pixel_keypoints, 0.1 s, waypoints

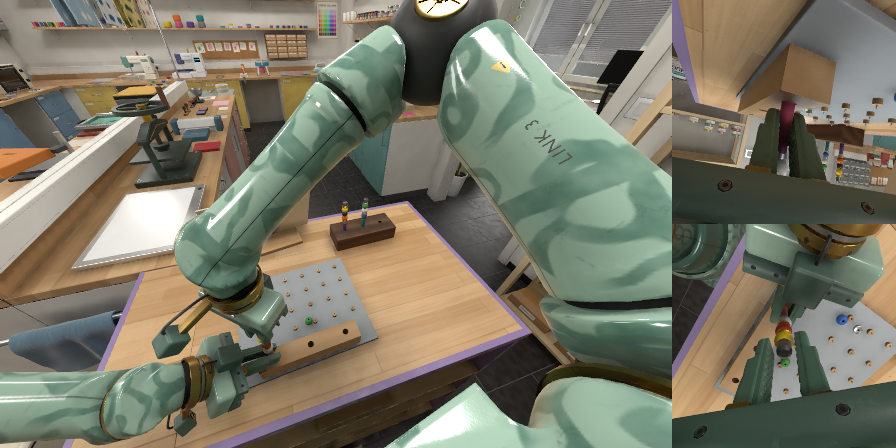R -131 184 380, -1 76 65, -92 -27 30, 21. L -129 260 448, 67 13 73, -57 -53 62, 10. Base. Head -25 41. Camera 552, 0 -76 -65

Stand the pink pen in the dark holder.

R404601501435659520411660483 L370726499433685494437699508 B500501500 E501500
